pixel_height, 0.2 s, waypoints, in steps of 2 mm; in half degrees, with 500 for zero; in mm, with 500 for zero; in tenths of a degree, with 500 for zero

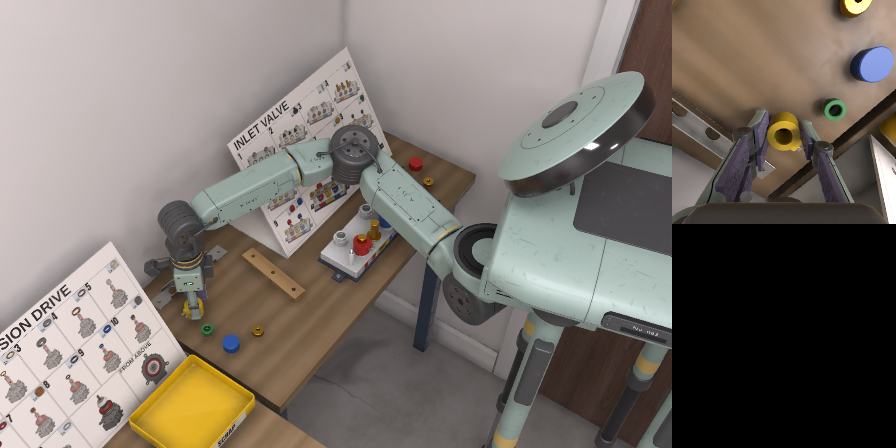R -268 1384 1007, 0 100 0, 10 0 -99, 36. Base. Camera 2178, 1 75 66, 100 -2 0

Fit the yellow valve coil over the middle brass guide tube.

R195301398500500500488 B500500500
